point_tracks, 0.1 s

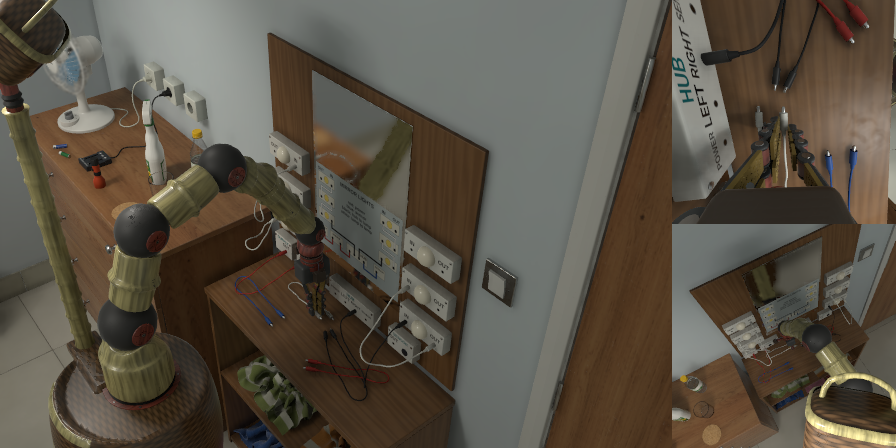R -61 246 2105, 4 83 56, -84 33 -44, 11. Base. Camera 1513, 0 -80 -60
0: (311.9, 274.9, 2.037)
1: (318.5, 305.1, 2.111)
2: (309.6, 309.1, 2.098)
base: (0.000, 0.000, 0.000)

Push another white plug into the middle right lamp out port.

0: (312.9, 261.5, 2.000)
1: (318.0, 293.4, 2.072)
2: (312.1, 296.0, 2.063)
